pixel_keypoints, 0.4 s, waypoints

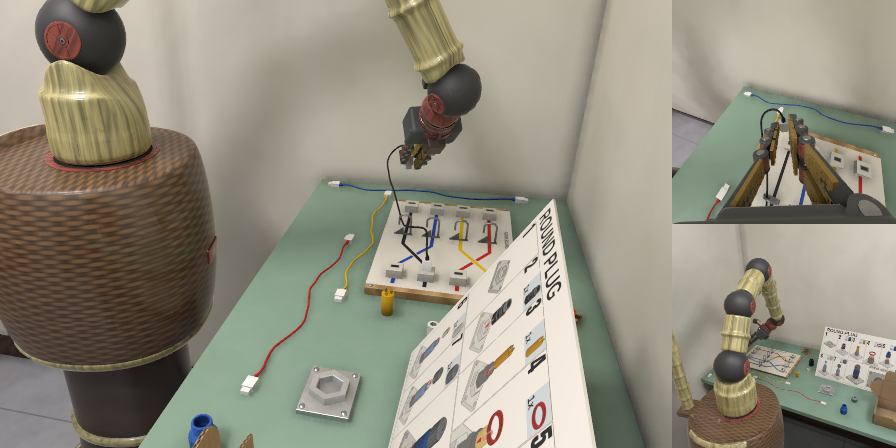R 153 -137 1137, -11 25 96, 99 -6 13, 15. Camera 531, 0 -89 -45

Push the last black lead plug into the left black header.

R572403516570424519579424512
